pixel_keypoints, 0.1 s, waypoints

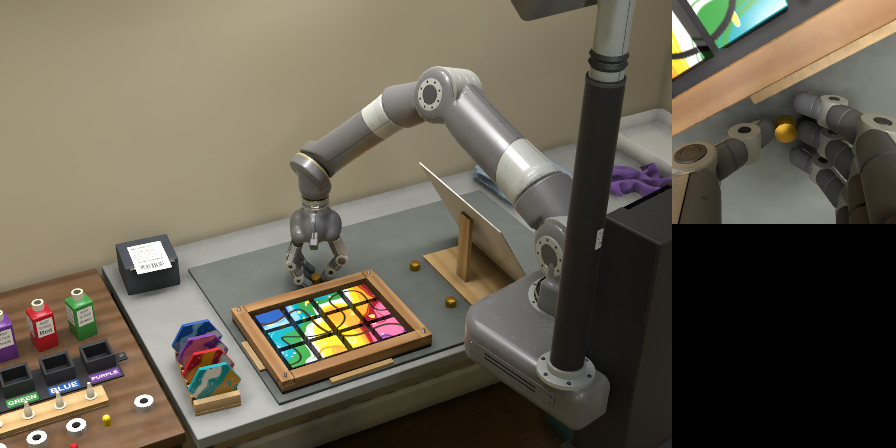R -43 112 2355, 1 85 53, -100 -3 7, 20, tips 0 -21 175, 30 17 177, 0 22 178, -30 17 177. Base. Camera 1363, -1 -85 -52

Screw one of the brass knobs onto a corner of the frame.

R474480486481549487469550486t500507498i500501500m500493498r500500500 B500500501
